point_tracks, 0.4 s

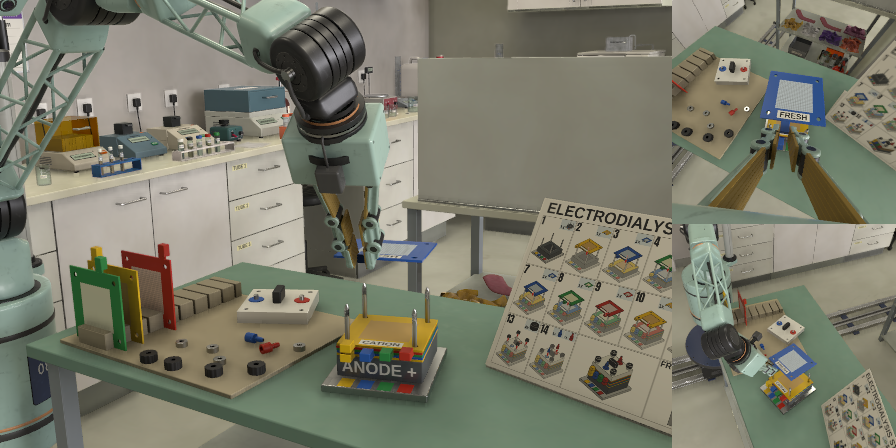R 36 39 1167, 17 71 69, 96 4 -28, 16. Base. Camera 1397, -3 -97 -23
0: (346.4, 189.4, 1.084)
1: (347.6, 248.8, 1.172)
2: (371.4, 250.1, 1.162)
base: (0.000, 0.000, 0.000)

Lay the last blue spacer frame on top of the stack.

0: (346.4, 230.9, 1.098)
1: (350.0, 286.0, 1.185)
2: (370.0, 287.4, 1.176)
